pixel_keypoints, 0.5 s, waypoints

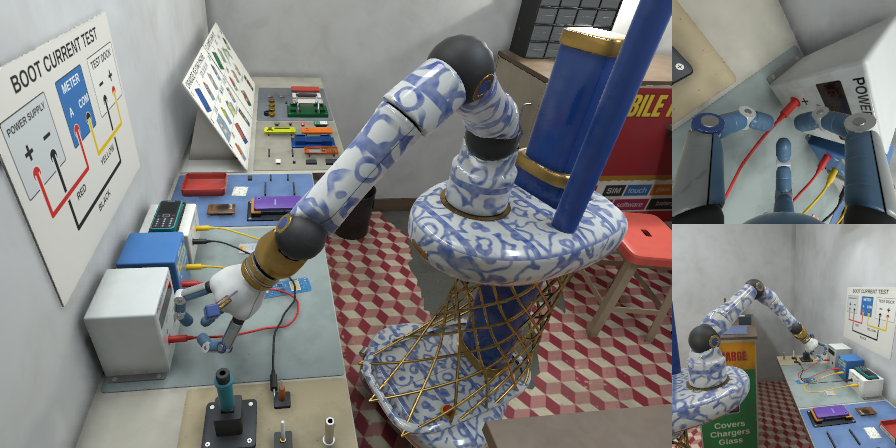R -230 173 715, -71 62 32, -45 -76 47, 26, tips 0 -21 133, 18 11 132, -19 10 133. Base. Camera 622, 5 -82 -56

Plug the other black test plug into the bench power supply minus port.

R426564508391664485372630478t500500500i500500501m499501500 B500500499
